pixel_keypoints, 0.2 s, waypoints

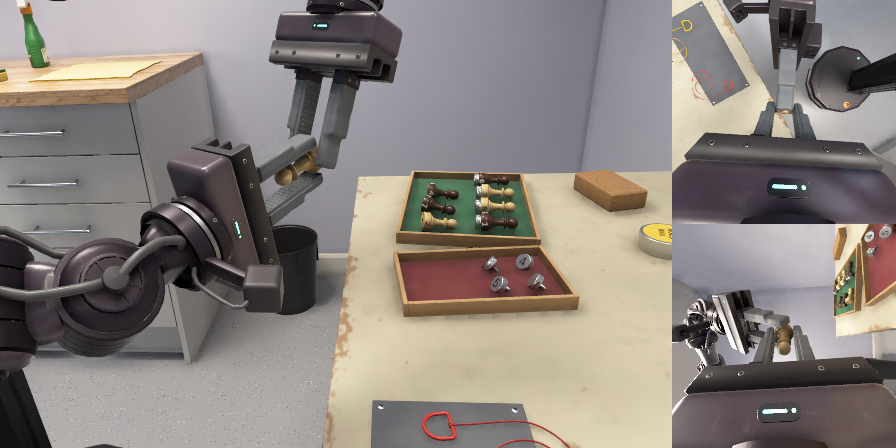R -30 -55 488, 60 -50 62, 15 84 53, 26. L -22 -66 494, -22 97 9, -79 -22 58, 26. Camera 350, -5 -90 -43

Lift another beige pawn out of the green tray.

R368510500465395514469424486 L504195500453385506500399492
